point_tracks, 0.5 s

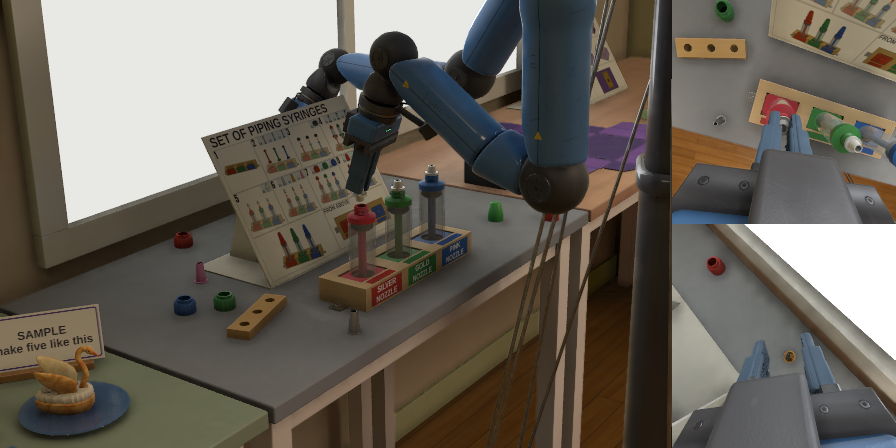R -127 -145 2192, -58 81 5, -33 -29 90, 40. L 37 -67 1717, -23 86 46, 51 -29 81, 11. Base. Camera 1554, -3 -94 -33
0: (307.1, 106.3, 2.186)
1: (278.0, 156.7, 2.165)
2: (270.1, 150.2, 2.219)
10: (375.9, 115.8, 1.662)
11: (362.0, 179.6, 1.730)
12: (352.7, 184.6, 1.705)
base: (0.000, 0.000, 0.000)

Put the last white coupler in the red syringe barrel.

0: (309.0, 135.7, 2.205)
1: (280.2, 186.1, 2.184)
2: (272.3, 178.8, 2.238)
10: (375.8, 115.8, 1.663)
11: (360.3, 180.5, 1.726)
12: (354.3, 183.7, 1.709)
